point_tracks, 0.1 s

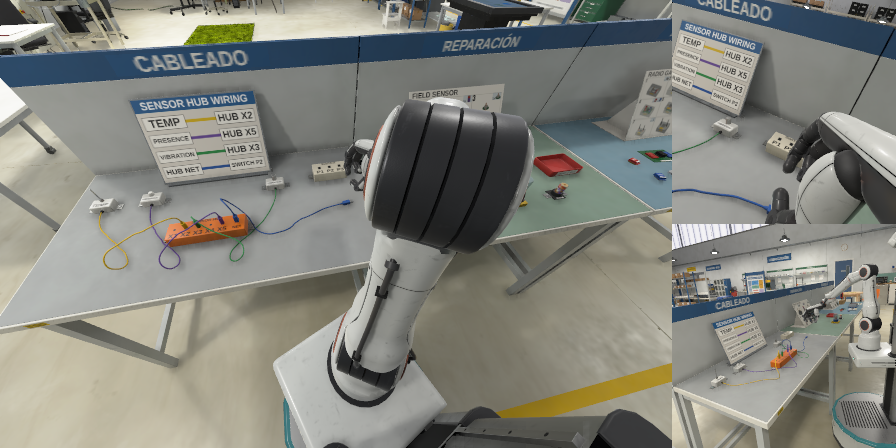R 45 -145 788, -41 57 71, -30 -82 48, 12, tips 25 43 154, 25 90 157, 9 62 105, -14 57 94, -30 56 84. Base. Camera 659, 0 -64 -77
0: (367.0, 150.5, 0.703)
1: (350.4, 182.7, 0.780)
2: (347.2, 175.6, 0.796)
3: (0.025, 0.043, 0.154)
4: (0.025, 0.090, 0.157)
5: (0.009, 0.062, 0.105)
6: (-0.014, 0.057, 0.094)
7: (-0.030, 0.056, 0.084)
base: (0.000, 0.000, 0.000)

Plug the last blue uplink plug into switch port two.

0: (366.9, 150.4, 0.703)
1: (350.3, 182.7, 0.781)
2: (347.1, 175.6, 0.796)
4: (0.025, 0.090, 0.156)
6: (-0.014, 0.057, 0.093)
7: (-0.031, 0.056, 0.085)
base: (-0.014, -0.034, 0.000)
